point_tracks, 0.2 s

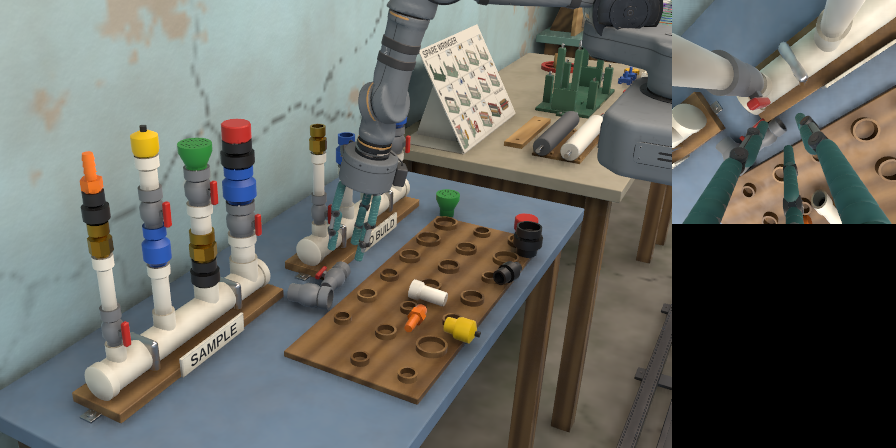R 26 40 1480, -20 85 49, 39 -39 84, 50. Base. Camera 1504, 0 -90 -43
0: (361.7, 189.4, 1.422)
1: (341.4, 251.2, 1.451)
2: (355.0, 236.3, 1.510)
base: (0.000, 0.000, 0.000)

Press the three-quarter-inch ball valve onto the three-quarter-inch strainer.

0: (360.5, 194.9, 1.429)
1: (340.5, 256.4, 1.458)
2: (353.8, 241.2, 1.517)
